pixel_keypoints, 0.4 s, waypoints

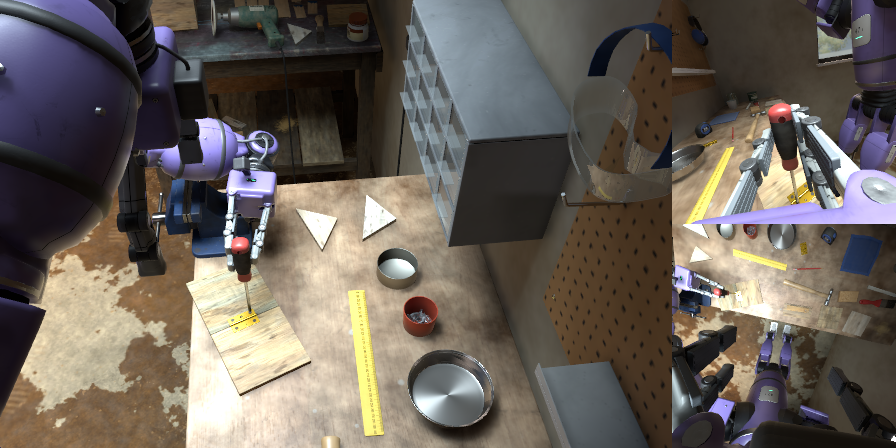R -162 -10 583, 0 69 73, 12 72 -68, 128. L -166 50 1140, -4 79 -61, -100 -7 -2, 30. Camera 1042, 0 -69 -73

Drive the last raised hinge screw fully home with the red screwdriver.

R295322501331404501319575500 L385465494397538495408534499
